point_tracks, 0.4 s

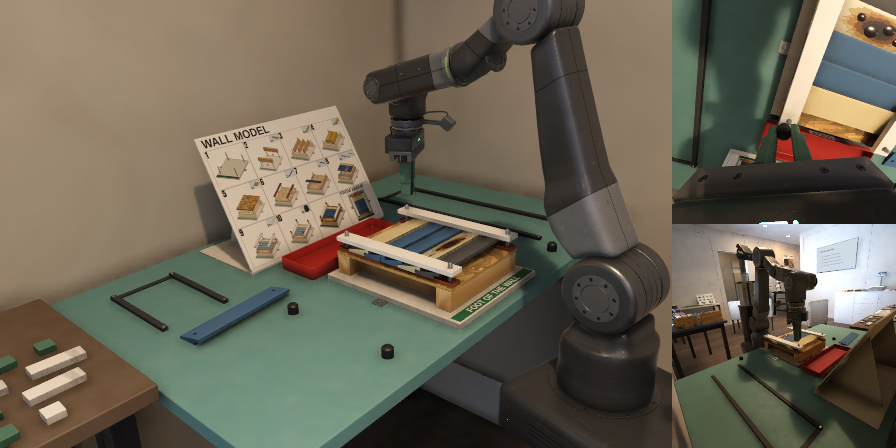R 154 -77 1328, 5 93 35, -36 35 -86, 18. Base. Camera 534, -5 -93 -36
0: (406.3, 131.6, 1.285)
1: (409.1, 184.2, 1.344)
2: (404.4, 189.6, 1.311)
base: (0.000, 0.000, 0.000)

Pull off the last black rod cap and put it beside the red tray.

0: (411.9, 140.0, 1.342)
1: (413.4, 191.3, 1.393)
2: (411.0, 194.1, 1.375)
base: (0.000, 0.000, 0.001)
